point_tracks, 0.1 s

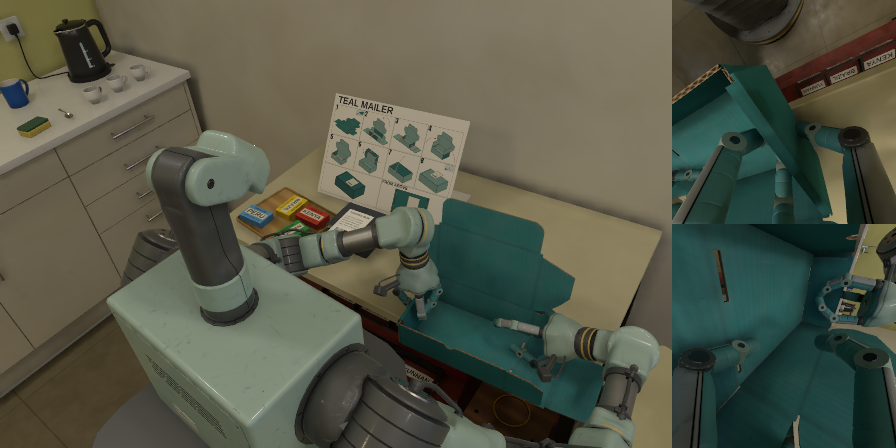R 370 220 1105, -60 0 80, -13 -99 -11, 72, tips 0 -38 145, 40 24 146, -39 25 147. L 191 194 1178, 19 79 58, -81 -20 54, 9, tips 0 23 144, 5 -4 141, -7 -5 141. Base. Camera 951, -11 -77 -63
0: (566.4, 338.6, 1.009)
1: (514.1, 349.4, 1.110)
2: (509.8, 306.9, 1.100)
3: (0.000, -0.038, 0.145)
4: (0.040, 0.024, 0.146)
5: (-0.039, 0.025, 0.147)
10: (415.3, 270.2, 1.109)
11: (414.9, 308.1, 1.186)
12: (426.7, 312.0, 1.171)
13: (0.000, 0.023, 0.144)
14: (0.005, -0.004, 0.141)
15: (-0.007, -0.005, 0.141)
base: (0.000, 0.000, 0.000)

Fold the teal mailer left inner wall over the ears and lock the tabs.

0: (564.8, 344.0, 1.017)
1: (513.0, 356.8, 1.118)
2: (508.2, 310.5, 1.108)
3: (0.000, -0.061, 0.146)
4: (0.041, 0.024, 0.146)
5: (-0.032, 0.018, 0.146)
10: (415.6, 270.6, 1.109)
11: (415.1, 308.7, 1.186)
12: (426.0, 312.3, 1.172)
13: (0.000, -0.001, 0.131)
14: (-0.018, 0.011, 0.120)
15: (0.017, 0.009, 0.120)
